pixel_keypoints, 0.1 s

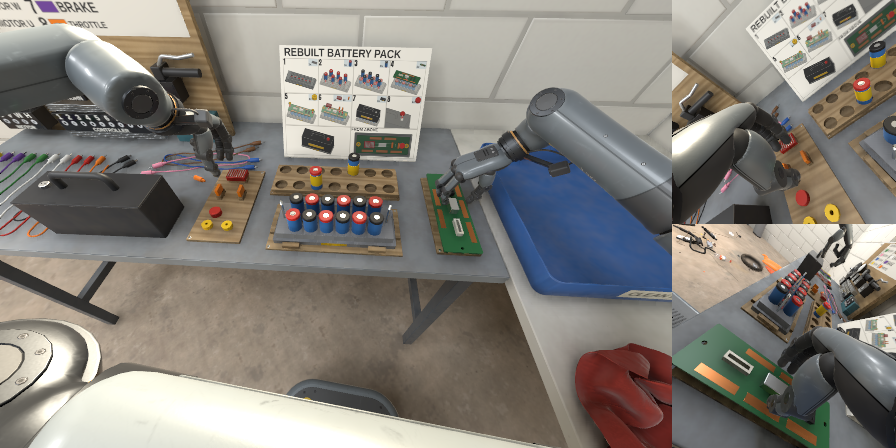R 296 -63 600, -1 62 78, -100 -6 4, 42, tips 17 17 124, 26 76 125, 6 76 124, -13 40 66. L -248 -133 529, 0 63 78, -6 78 -63, 37, tips 17 -20 124, 26 -74 125, 6 -74 124, -13 -40 66. Base. Head 9 52. Camera 495, 0 -62 -78

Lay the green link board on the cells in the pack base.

R642398500635461500605459501t500500500i500499500r500500500 L359323499378421495388393503t500500500i500500500m500500500r500500499 B500500500
